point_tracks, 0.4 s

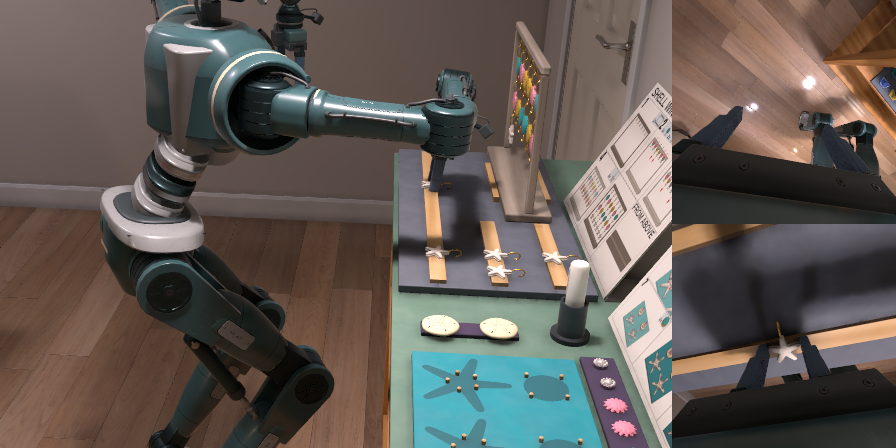R 205 -90 1865, -15 89 44, -6 43 -90, 43. L -116 -377 2257, -2 91 41, 42 38 -82, 110. Base. Camera 722, 2 -91 -41
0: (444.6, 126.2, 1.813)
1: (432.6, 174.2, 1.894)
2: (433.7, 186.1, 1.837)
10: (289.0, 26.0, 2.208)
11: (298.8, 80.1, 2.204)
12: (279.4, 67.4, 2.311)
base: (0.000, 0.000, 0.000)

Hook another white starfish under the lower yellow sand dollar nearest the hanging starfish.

0: (441.8, 120.6, 1.808)
1: (432.8, 170.0, 1.886)
2: (433.8, 180.3, 1.836)
10: (289.0, 26.0, 2.208)
11: (298.9, 80.1, 2.204)
12: (279.5, 67.4, 2.311)
